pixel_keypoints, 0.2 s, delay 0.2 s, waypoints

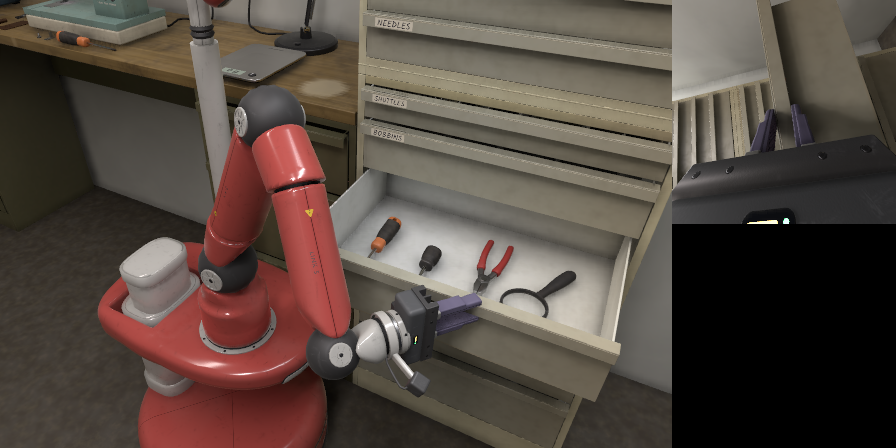R 204 129 804, 93 -22 29, 1 81 59, 22. Camera 1301, -1 -81 -59

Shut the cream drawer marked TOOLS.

R576623548643586555641600539
